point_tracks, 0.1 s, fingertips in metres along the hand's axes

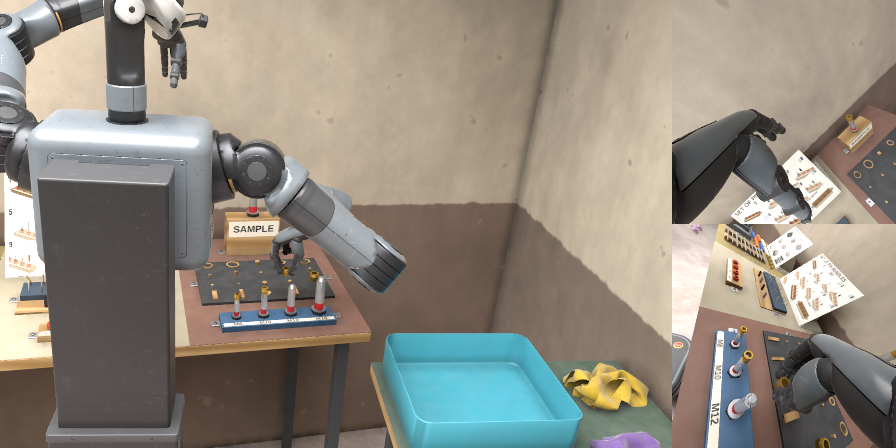R -125 114 1689, -8 92 39, -92 -22 32, 11, tips 16 34 124, 25 62 125, 6 62 125, -13 42 57. L -395 -361 1650, -9 92 38, 11 39 -92, 96, tips 17 13 122, 29 -106 123, 6 -107 125, -18 -107 121. Camera 875, 9 -92 -38
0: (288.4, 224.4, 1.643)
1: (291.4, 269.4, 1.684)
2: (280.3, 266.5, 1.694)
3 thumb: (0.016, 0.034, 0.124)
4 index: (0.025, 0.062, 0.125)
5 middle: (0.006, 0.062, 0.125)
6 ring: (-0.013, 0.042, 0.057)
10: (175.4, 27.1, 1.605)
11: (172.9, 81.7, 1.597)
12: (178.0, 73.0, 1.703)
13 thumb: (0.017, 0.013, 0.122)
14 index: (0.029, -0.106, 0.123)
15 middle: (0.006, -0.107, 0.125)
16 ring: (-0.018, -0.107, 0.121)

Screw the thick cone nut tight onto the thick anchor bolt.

0: (295.5, 228.1, 1.622)
1: (296.2, 273.1, 1.665)
2: (289.0, 271.2, 1.671)
3 thumb: (0.017, 0.042, 0.121)
4 index: (0.025, 0.059, 0.124)
5 middle: (0.006, 0.057, 0.123)
6 ring: (-0.013, 0.041, 0.058)
